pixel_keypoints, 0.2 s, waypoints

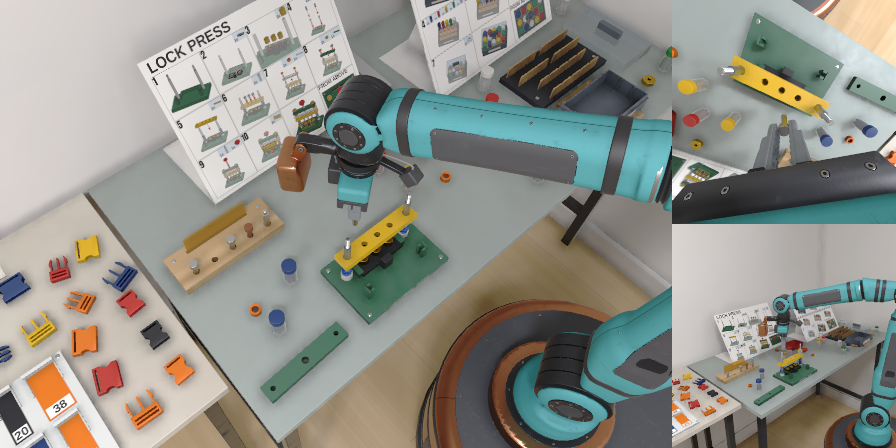R 33 -27 966, -1 54 84, -18 83 -53, 14. Camera 949, 0 -54 -84

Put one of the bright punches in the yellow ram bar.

R558402501552461498551476506
